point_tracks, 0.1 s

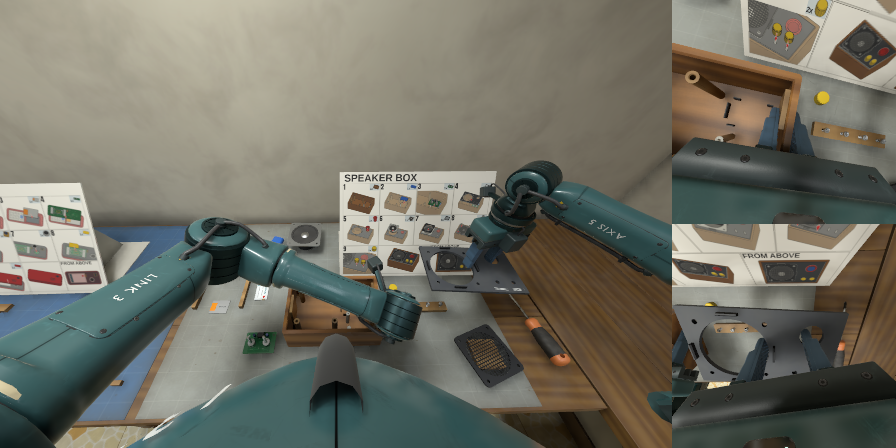R 333 83 521, -1 74 68, 97 -15 18, 46. L 97 188 559, -1 21 98, 100 -1 1, 15. Base. Head 0 43. Camera 570, 0 -73 -68
0: (504.8, 220.1, 0.440)
1: (465.8, 261.2, 0.515)
2: (490.2, 256.0, 0.527)
10: (384.6, 305.4, 0.442)
11: (380.7, 298.2, 0.559)
12: (366.7, 298.4, 0.559)
base: (0.000, 0.000, 0.000)
head: (0.001, 0.751)

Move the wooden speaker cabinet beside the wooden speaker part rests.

0: (504.5, 220.0, 0.441)
1: (467.5, 260.6, 0.517)
2: (488.2, 256.3, 0.527)
10: (383.3, 307.0, 0.445)
11: (377.1, 299.8, 0.562)
12: (369.0, 299.9, 0.562)
